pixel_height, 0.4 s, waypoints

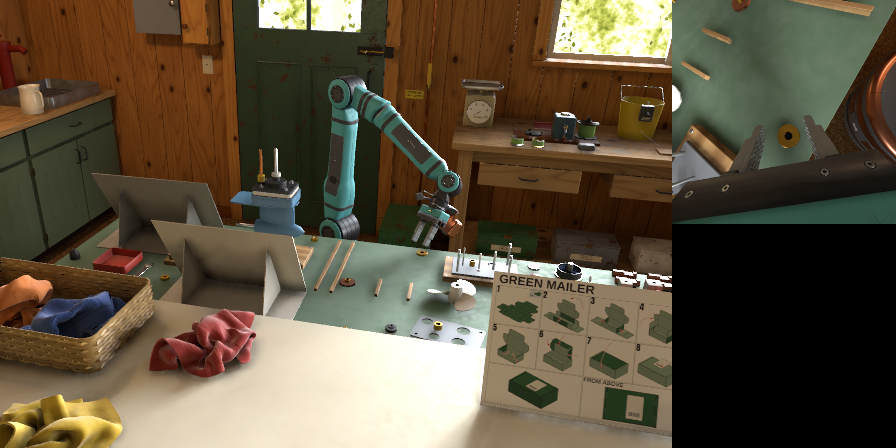R 318 913 1885, -44 82 -37, -49 13 86, 54. Base. Camera 967, 1 41 91, 100 -2 0

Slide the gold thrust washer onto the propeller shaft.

R422241049476476547500 B500500500
